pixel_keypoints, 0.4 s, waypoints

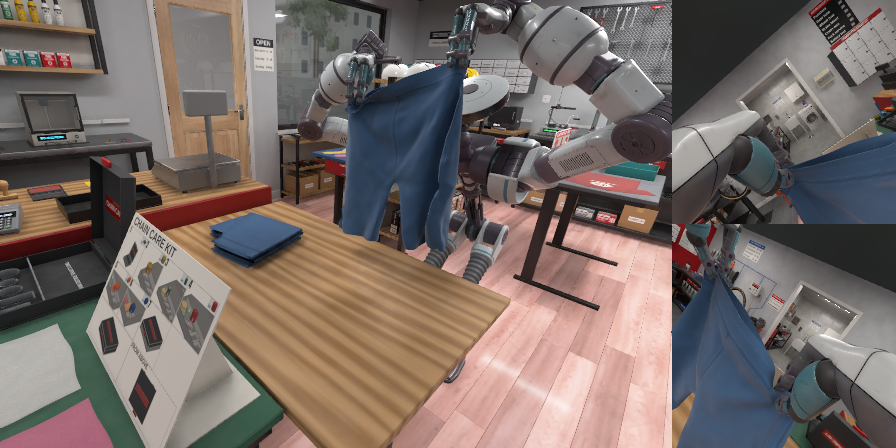R 60 -367 1009, -19 98 -2, -29 -7 -95, 0, tips 20 44 153, 31 63 155, 6 64 154. L 277 -372 778, -35 94 -7, 57 27 78, 0, tips 22 -45 154, 32 -63 155, 5 -58 154. Base. Camera 572, 5 -92 -39

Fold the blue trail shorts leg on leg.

R527256503520317503518312503t505530487i497479491m500492496 L636185502621259501618251501t503468487i496520491m502507496 B500500500
